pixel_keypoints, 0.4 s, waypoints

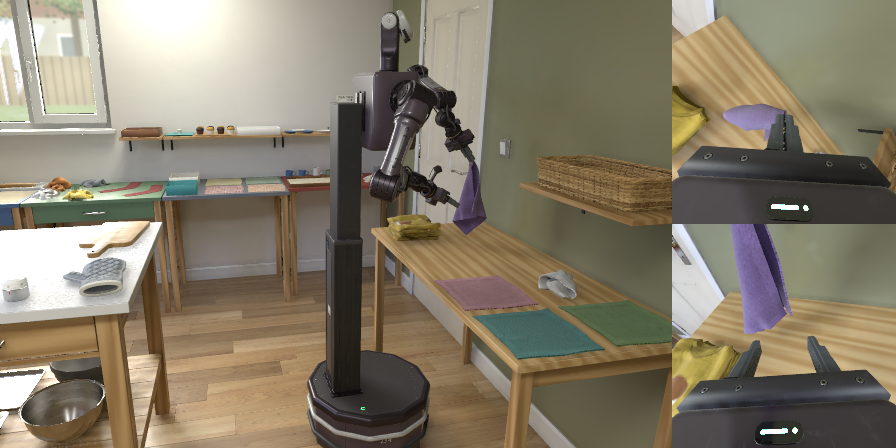R 464 -86 2017, 75 37 55, 50 23 -83, 65. L 568 -275 2083, 60 73 34, 69 -26 -67, 1. Base. Camera 676, 0 -96 -27

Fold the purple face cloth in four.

R593449500 L618368500634401502632401498 B500500500
